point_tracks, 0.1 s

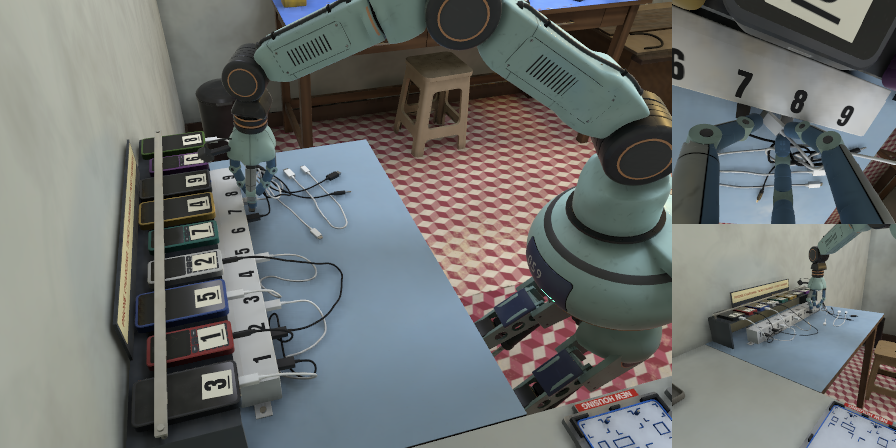R -164 -68 1004, -8 72 69, -6 -69 72, 20, tips 0 -36 147, 9 3 147, -8 3 147. Base. Camera 672, 0 -75 -66
0: (250.5, 138.1, 0.921)
1: (252.0, 195.2, 0.989)
2: (253.2, 182.2, 1.018)
3: (0.000, -0.036, 0.147)
4: (0.009, 0.003, 0.147)
5: (-0.008, 0.003, 0.147)
base: (0.000, 0.000, 0.000)

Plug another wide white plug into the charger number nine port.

0: (250.0, 134.3, 0.927)
1: (252.6, 193.1, 0.989)
2: (253.8, 182.6, 1.016)
4: (0.006, 0.003, 0.146)
5: (-0.005, 0.003, 0.146)
